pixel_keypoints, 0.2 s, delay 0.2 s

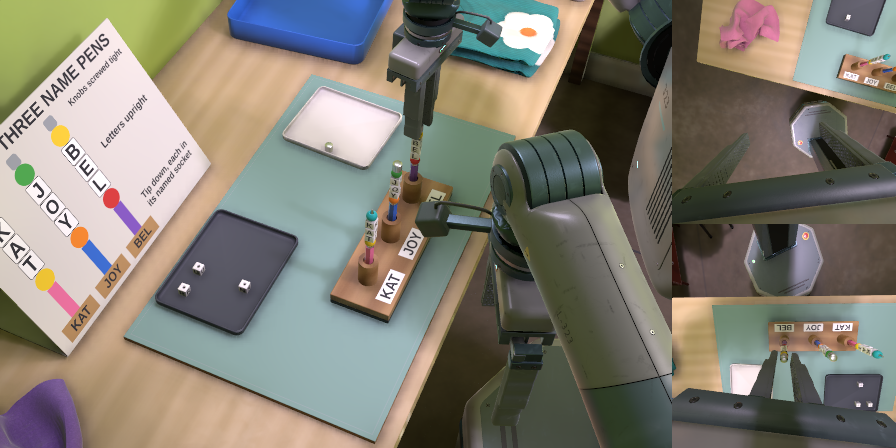R 122 -150 1299, 0 64 77, -55 64 -53, 24. L 166 131 887, 0 64 77, 3 -77 64, 128. Base. Camera 1098, 0 -64 -77

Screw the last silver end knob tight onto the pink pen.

R584240494583323495572350493 L680587500 B500500500
